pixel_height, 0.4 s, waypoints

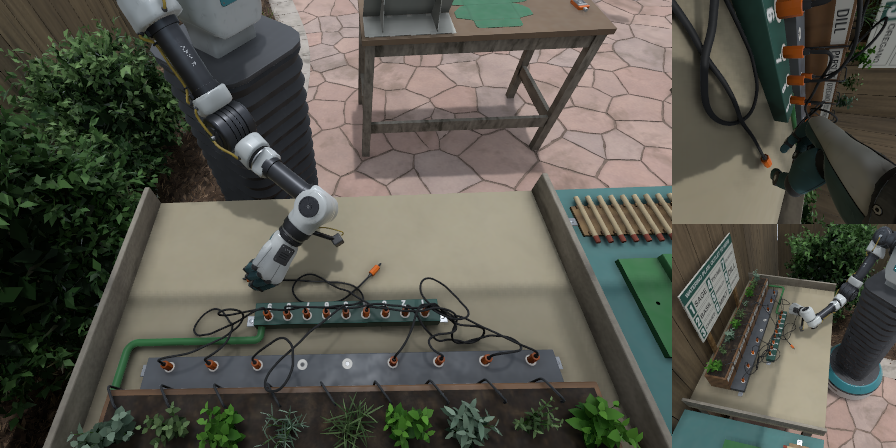R -218 720 352, -74 67 11, -14 1 -99, 15, tips 16 26 124, 15 68 125, 6 43 74, -10 40 66, -21 39 60. Base. Camera 758, -4 83 56, 100 4 0

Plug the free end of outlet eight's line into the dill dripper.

R256276025500494500501t500500500i500500500m500501499r500500500l500500500 B500500500
